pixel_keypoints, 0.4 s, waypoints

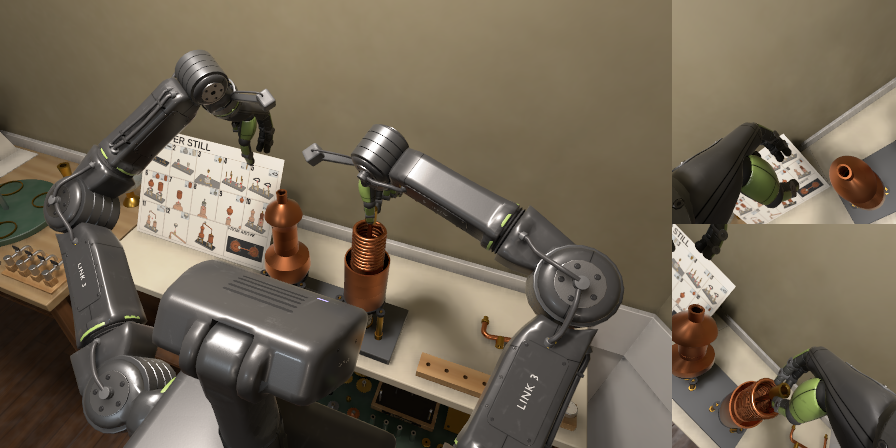R 65 -23 851, -1 75 67, 18 -65 73, 14, tips 15 32 125, 24 61 125, 6 61 126, -10 42 56, -22 42 51. L -157 -143 915, -1 74 67, -38 61 -69, 33, tips 15 -22 125, 24 -71 126, 7 -71 126, -10 -41 66, -22 -39 60. Base. Camera 909, 1 -74 -67

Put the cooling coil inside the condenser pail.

R537436545532516547533505535t501515495i499494498m500493497r500500500l500500500 L414308500415401502426383498t500500500i500500500m500500500r500500500l500500500 B500500500
